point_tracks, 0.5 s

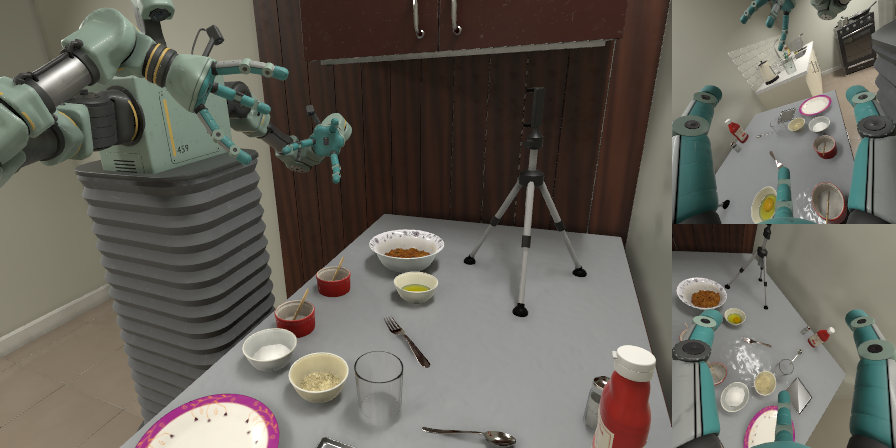R -122 -181 709, 89 38 26, 12 35 -93, 142, tips 0 -82 147, 71 41 147, -71 41 147. L -42 -179 1064, -17 41 -89, -98 -5 17, 142, tips 0 82 147, 71 -41 147, -71 -41 147. Camera 555, -6 -94 -34
0: (189.0, 78.5, 0.678)
1: (262.2, 107.5, 0.785)
2: (258.7, 118.8, 0.634)
3: (0.000, -0.082, 0.147)
4: (0.071, 0.041, 0.147)
5: (-0.071, 0.041, 0.147)
10: (327.2, 138.3, 1.172)
11: (286.1, 149.3, 1.078)
12: (350.8, 150.7, 1.051)
13: (0.000, 0.082, 0.147)
14: (0.071, -0.041, 0.147)
15: (-0.071, -0.041, 0.147)

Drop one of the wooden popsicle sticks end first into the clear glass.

0: (186.4, 61.6, 0.670)
1: (260.8, 93.2, 0.777)
2: (256.9, 101.1, 0.626)
10: (326.7, 128.8, 1.163)
11: (285.2, 139.1, 1.069)
12: (350.4, 140.3, 1.043)
